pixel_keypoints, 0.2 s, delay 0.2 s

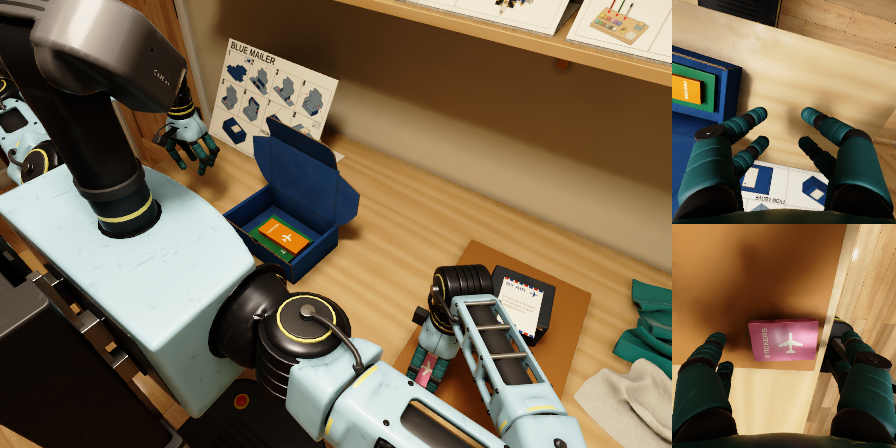R 175 245 723, -2 69 72, -51 61 -60, 112, tips 18 -68 130, 19 67 130, -19 68 130, -19 -67 130. L -331 -145 941, -2 69 73, -92 -30 26, 34, tips 19 25 131, 19 -25 131, -19 -25 131, -19 25 131. Base. Camera 743, 2 -69 -72

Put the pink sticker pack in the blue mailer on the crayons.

R605662529604667525577754528t500500500i500500500r500500500 L348342500350402501371413499m500500500 B500500500
